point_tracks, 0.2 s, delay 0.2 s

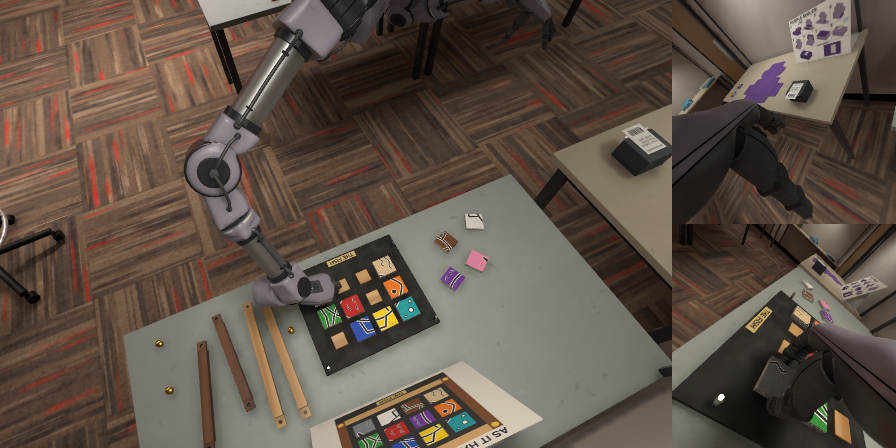R -45 196 1035, 5 49 87, 91 -37 16, 47, tips 15 16 124, 23 78 125, 5 78 125, -12 43 56, -28 40 51. L 562 -543 1104, 4 49 87, -98 -16 14, 96, tips 15 12 123, 26 -105 124, 5 -106 125, -16 -106 122, -40 -102 103. Base. Camera 1031, -5 -49 -87
0: (315.0, 277.5, 0.931)
1: (307.9, 298.0, 1.030)
2: (329.9, 288.3, 1.041)
3: (0.015, 0.016, 0.124)
4: (0.023, 0.078, 0.125)
5: (0.005, 0.078, 0.125)
6: (-0.012, 0.043, 0.056)
7: (-0.028, 0.040, 0.051)
10: (541.2, -0.2, 1.000)
11: (503.2, 38.9, 1.112)
12: (544.0, 42.5, 1.096)
13: (0.015, 0.012, 0.123)
14: (0.026, -0.105, 0.124)
15: (0.005, -0.106, 0.125)
16: (-0.016, -0.106, 0.122)
17: (-0.040, -0.102, 0.103)
base: (0.000, 0.000, 0.000)

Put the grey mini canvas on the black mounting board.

0: (315.1, 278.3, 0.935)
1: (307.6, 298.9, 1.033)
2: (330.3, 288.9, 1.045)
3: (0.015, 0.015, 0.124)
4: (0.023, 0.079, 0.125)
5: (0.005, 0.079, 0.125)
6: (-0.012, 0.042, 0.056)
7: (-0.027, 0.040, 0.051)
10: (541.2, -0.2, 1.000)
11: (503.2, 39.0, 1.112)
12: (544.0, 42.5, 1.096)
